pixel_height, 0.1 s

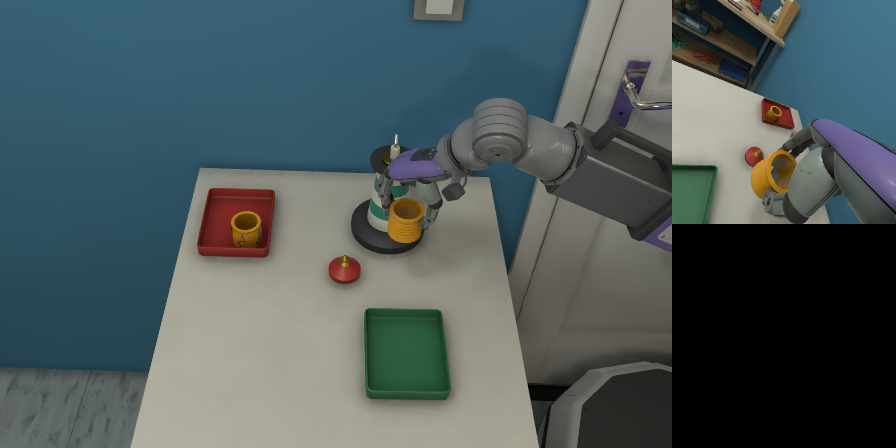R 122 770 783, 0 100 0, -84 0 55, 46, tips 16 15 122, 24 76 123, 6 76 123, -8 29 64, -17 31 56. Camera 970, 1 71 70, 100 -2 0

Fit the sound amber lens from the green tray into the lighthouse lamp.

R402170239500496500485t501526494i499488499m499485496r499500498l500500501
